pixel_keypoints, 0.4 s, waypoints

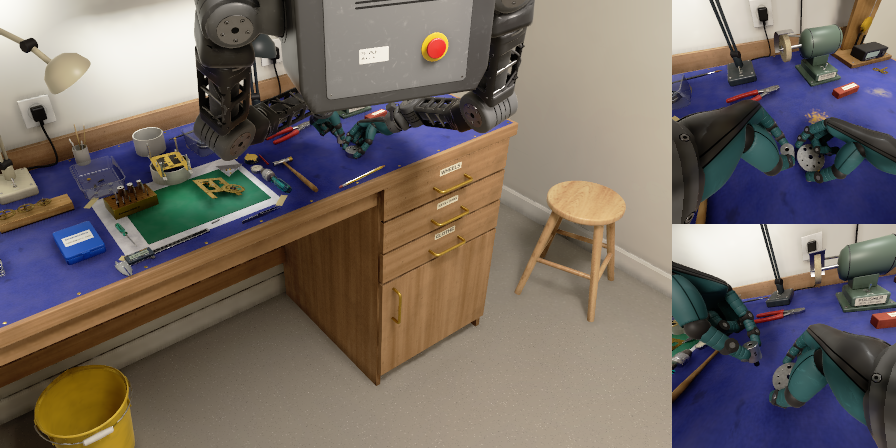R 45 -217 1775, -59 80 12, -51 -48 72, 30, tips 15 16 125, 15 78 125, 6 44 75, -10 40 66. L 9 -253 1727, 49 63 60, 53 33 -78, 5, tips 16 -33 124, 17 -62 125, 6 -45 62, -10 -43 55. Base. Camera 857, -3 -82 -57

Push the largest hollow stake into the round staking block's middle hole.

R538339500518393502511385498t500501500i500498500m500500500r500500500 L486321515508370513506368509t503473489i504527488m500500500r500500500 B500500500
